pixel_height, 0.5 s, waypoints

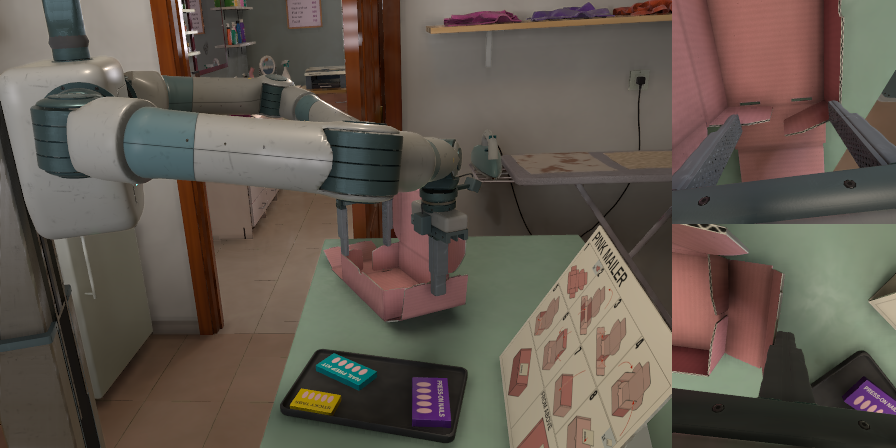R 172 508 1036, 0 100 -1, 37 -1 -93, 0. L 45 527 1332, -1 100 0, -90 -1 -43, 105. Base. Camera 610, -2 33 94, 100 6 0

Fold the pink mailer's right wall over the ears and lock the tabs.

R417263123500500500501 L366248074499500500500 B500500500
